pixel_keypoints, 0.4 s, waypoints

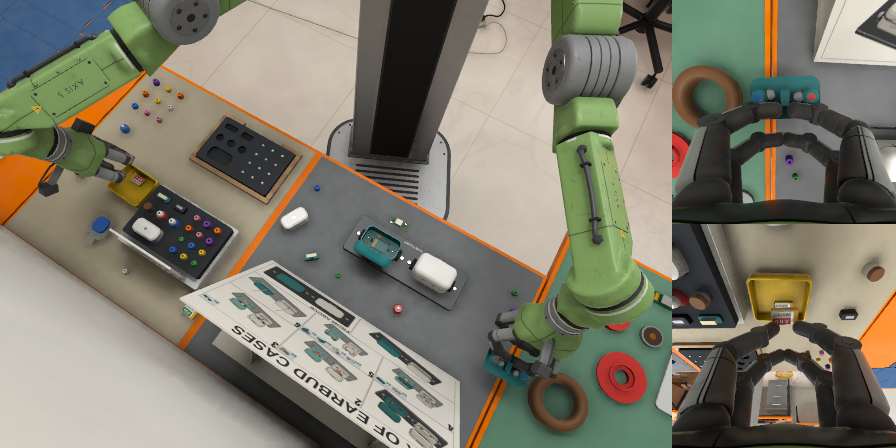R -425 -120 861, 19 6 98, -85 -48 19, 13, tips 18 -12 146, 18 18 146, -18 5 145, -18 -5 145. L 305 224 759, -17 58 80, -85 -49 18, 4, tips 19 10 131, 18 -10 131, -18 -6 130, -18 6 130. Base. Camera 853, 0 -35 -94

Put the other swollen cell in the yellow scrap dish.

R246403541294423538286417534t500521489i500470484m500474483r500526484 L713651500670687500680696501t500496498i503506497m500504498r500496497 B500500500
